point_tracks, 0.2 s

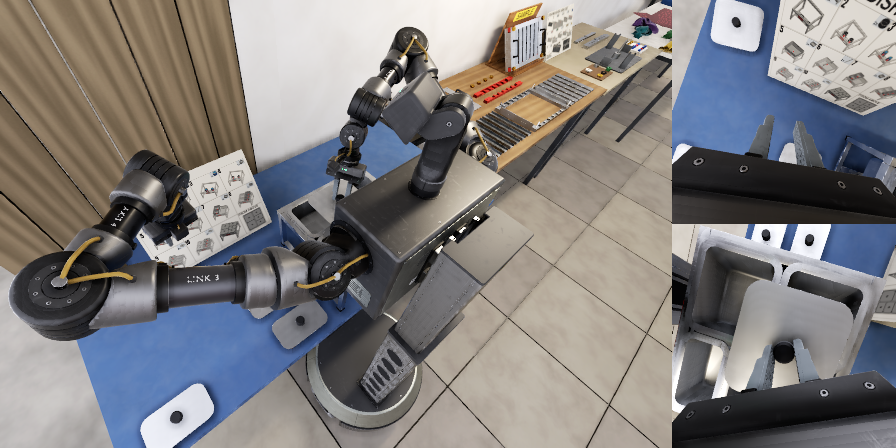R 14 -84 994, -17 81 56, -94 -31 16, 27. L -415 34 812, -30 42 86, 64 -57 51, 28. Base. Camera 987, 7 -62 -78
0: (346.9, 161.5, 0.927)
1: (346.5, 198.6, 0.990)
2: (332.6, 194.2, 0.997)
10: (167.8, 215.8, 0.709)
11: (183.2, 230.7, 0.824)
12: (166.3, 241.7, 0.799)
base: (0.000, 0.000, 0.000)

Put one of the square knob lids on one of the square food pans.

0: (338.0, 162.8, 0.927)
1: (336.1, 199.2, 0.991)
2: (326.4, 196.1, 0.996)
10: (167.9, 215.7, 0.709)
11: (183.3, 230.7, 0.824)
12: (166.4, 241.7, 0.799)
